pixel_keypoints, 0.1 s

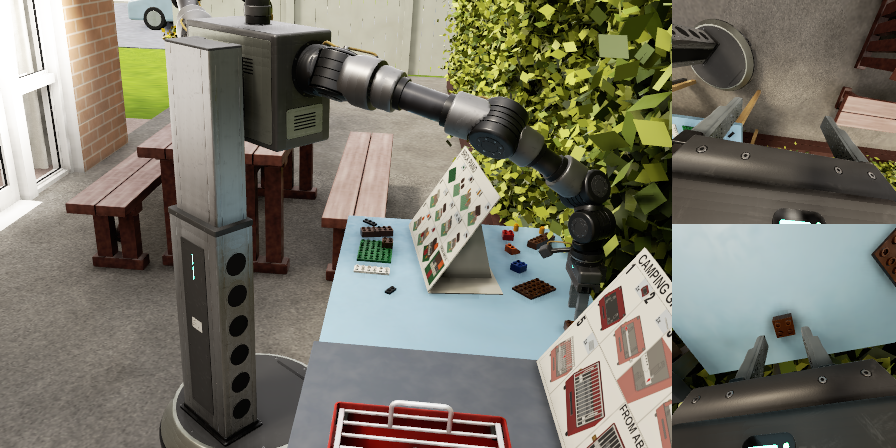R 545 192 1456, -1 92 40, 10 -40 91, 48. L -254 -490 2125, -3 92 40, 17 -39 91, 110. Base. Camera 804, 3 -92 -40

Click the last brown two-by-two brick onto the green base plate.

R747553500741636500734613500 L422223500 B500500500
